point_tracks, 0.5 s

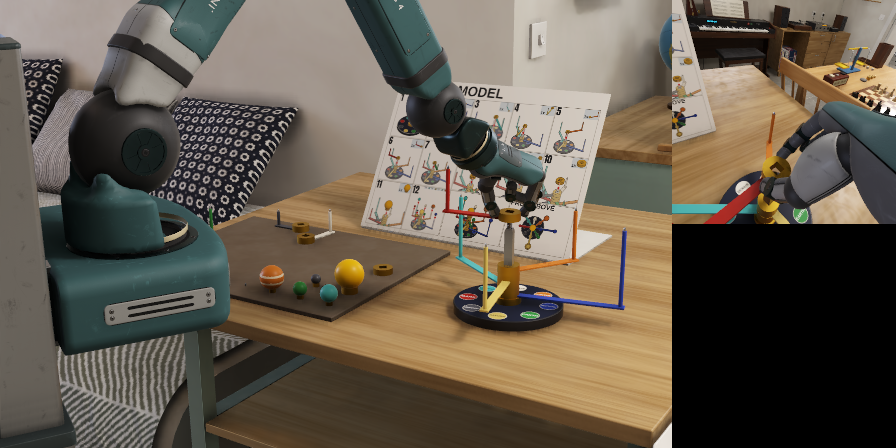R 247 -21 1428, 3 68 74, 100 -2 -3, 14, tips 16 27 124, 16 68 125, 7 45 63. Base. Camera 1372, -3 -96 -29
0: (516.7, 146.8, 1.340)
1: (496.2, 208.8, 1.428)
2: (520.4, 208.3, 1.428)
3: (0.016, 0.027, 0.124)
4: (0.016, 0.068, 0.125)
5: (0.007, 0.045, 0.063)
base: (0.000, 0.000, 0.000)

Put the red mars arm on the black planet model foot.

0: (516.1, 159.9, 1.345)
1: (500.6, 220.8, 1.434)
2: (515.1, 220.5, 1.433)
3: (0.018, 0.042, 0.120)
4: (0.018, 0.053, 0.121)
